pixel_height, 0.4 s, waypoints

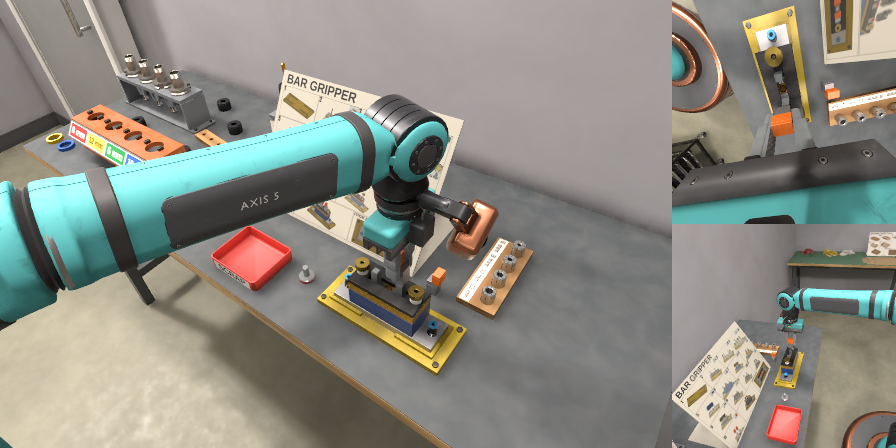R 52 512 448, 0 100 0, 63 0 77, 23. Camera 666, -6 68 73, 100 9 0

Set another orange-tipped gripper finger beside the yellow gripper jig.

R409314144500500500478
